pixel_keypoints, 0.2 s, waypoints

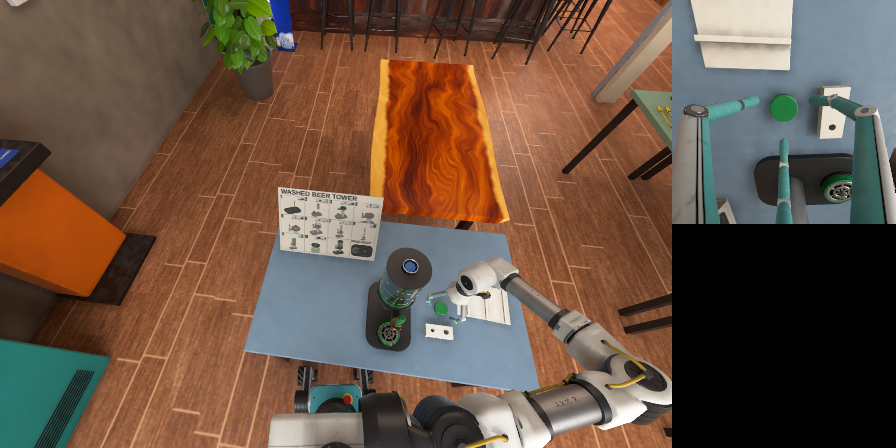R 416 314 1057, 0 53 85, -64 65 -41, 86, tips 0 -50 199, 42 25 199, -43 25 200. Base. Camera 1115, -1 -53 -85

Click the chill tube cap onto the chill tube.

R616608509612606508598637509t500500500i499500500m500500500 B500500500
